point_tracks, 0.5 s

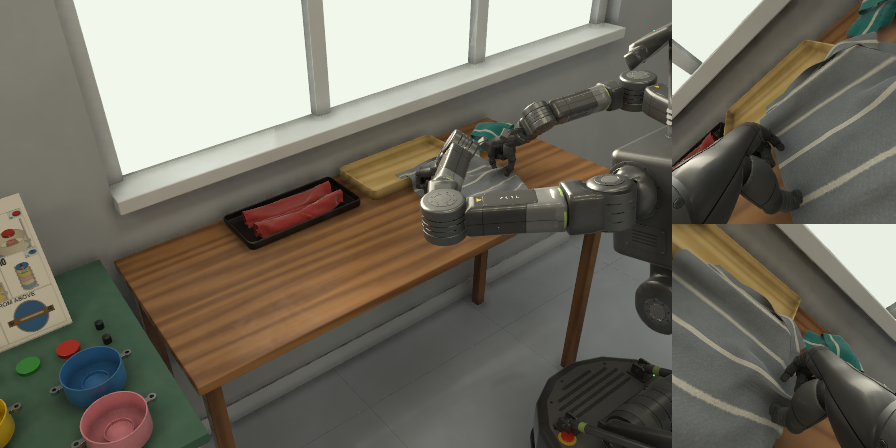R 483 -161 1866, 6 83 55, -52 -44 73, 21, tips 15 22 124, 16 72 125, 6 44 67, -10 41 60, -21 40 54. L 276 -77 1762, 6 83 55, 53 44 -72, 41, tips 15 -8 124, 15 -86 125, 6 -43 74, -10 -40 66, -21 -39 59. Base. Camera 937, -6 -83 -55
0: (503.4, 130.6, 1.800)
1: (505.0, 170.6, 1.851)
2: (494.9, 165.3, 1.881)
3: (0.015, 0.022, 0.124)
4: (0.016, 0.072, 0.125)
5: (0.006, 0.044, 0.067)
6: (-0.010, 0.041, 0.060)
7: (-0.021, 0.040, 0.054)
10: (436.0, 156.5, 1.696)
11: (442.0, 199.8, 1.740)
12: (427.7, 190.7, 1.784)
13: (0.015, -0.008, 0.124)
14: (0.015, -0.086, 0.125)
15: (0.006, -0.043, 0.074)
16: (-0.010, -0.040, 0.066)
17: (-0.021, -0.039, 0.059)
base: (0.000, 0.000, 0.000)

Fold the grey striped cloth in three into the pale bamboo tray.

0: (510.7, 134.5, 1.781)
1: (512.1, 174.9, 1.832)
2: (501.9, 169.4, 1.862)
3: (0.016, 0.022, 0.124)
4: (0.015, 0.072, 0.125)
5: (0.006, 0.044, 0.070)
6: (-0.010, 0.041, 0.063)
7: (-0.021, 0.040, 0.057)
10: (443.1, 161.0, 1.677)
11: (448.1, 204.0, 1.723)
12: (435.2, 195.8, 1.762)
13: (0.016, -0.016, 0.124)
14: (0.016, -0.080, 0.126)
15: (0.006, -0.043, 0.072)
16: (-0.010, -0.040, 0.065)
